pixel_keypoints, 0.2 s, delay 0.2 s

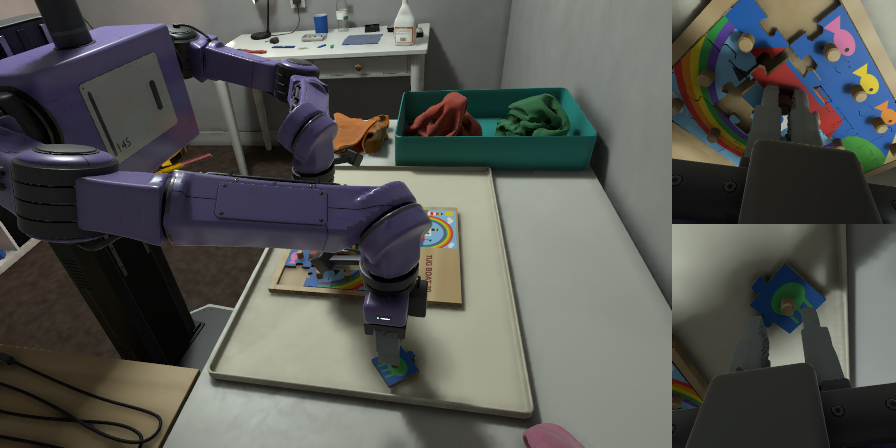R 75 166 585, 9 80 59, -23 59 -77, 30. L -23 29 772, 10 80 59, -49 -47 73, 11. Base. Camera 534, -10 -81 -58

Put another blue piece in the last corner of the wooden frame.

R556592496558664496555707495 L480442506484521503491531508 B500500500
